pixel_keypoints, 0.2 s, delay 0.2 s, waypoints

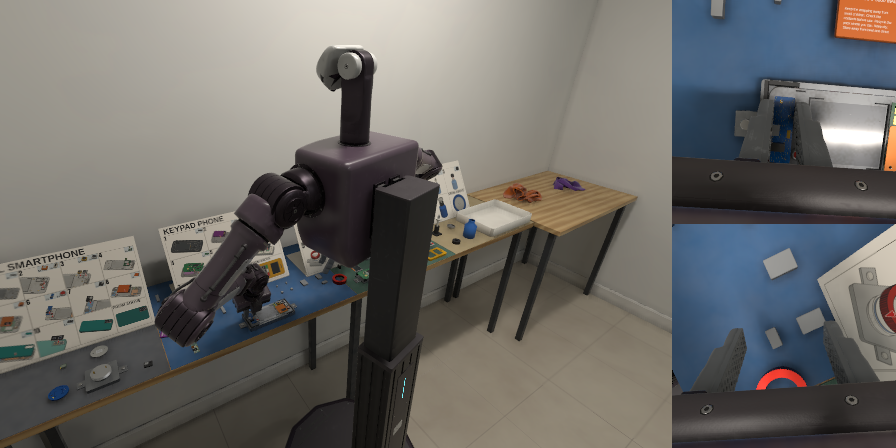R -47 162 1430, -43 84 32, -23 -45 86, 63. L -291 300 1238, -23 68 70, 83 -23 50, 16. Base. Camera 1667, 2 -89 -45

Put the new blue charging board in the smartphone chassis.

R500522500 L416602500420627502407635498
